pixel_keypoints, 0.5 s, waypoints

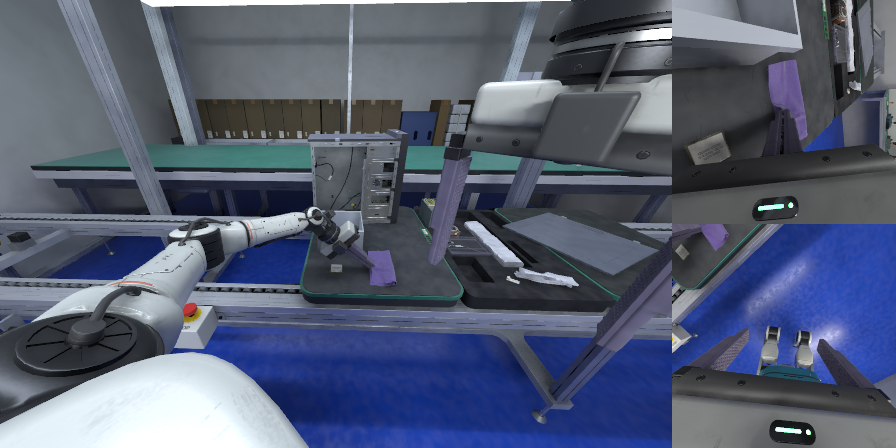R 166 56 217, 0 88 48, 68 35 -64, 128. L 114 132 754, 73 57 38, 69 -60 -42, 2. Camera 501, 0 -88 -48

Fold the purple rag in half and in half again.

R730396500 L505526494535550489526559499
